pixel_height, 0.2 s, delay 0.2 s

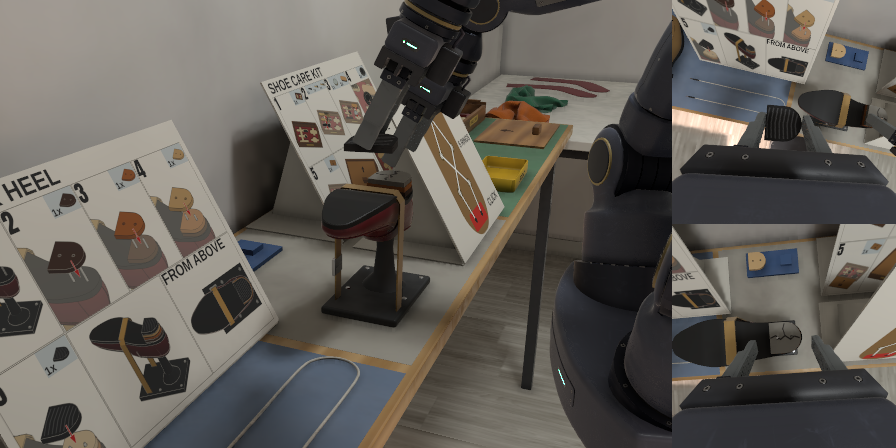R 93 267 1026, -40 90 17, 40 0 92, 78. L 40 184 791, -42 90 12, 27 0 96, 52. Camera 479, 0 35 94, 100 0 0

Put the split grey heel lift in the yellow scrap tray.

R399150208500500500500 L372128297499499500490
